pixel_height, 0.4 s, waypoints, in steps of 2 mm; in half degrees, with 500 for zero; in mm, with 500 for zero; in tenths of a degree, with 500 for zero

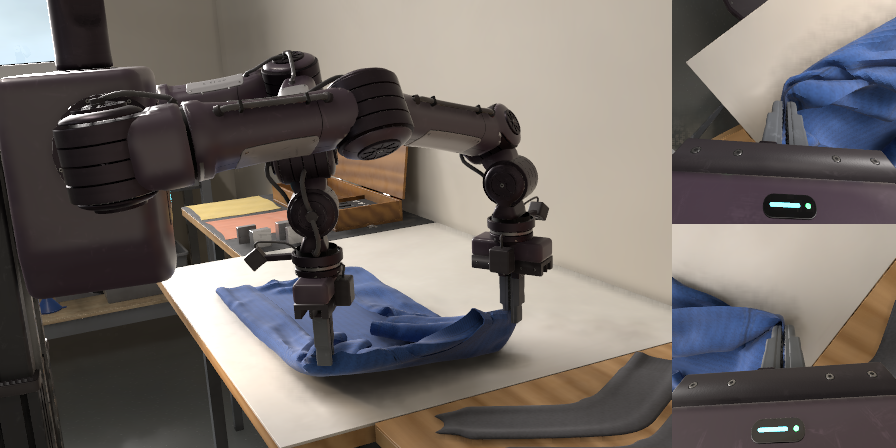R 239 421 1126, -1 100 1, 81 1 -59, 2. L -47 420 1015, 0 100 0, 21 0 98, 4. Base. Camera 1307, -2 22 97, 100 8 0

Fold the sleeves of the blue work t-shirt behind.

R513315442516498505498 L324355443503502501496 B500500500
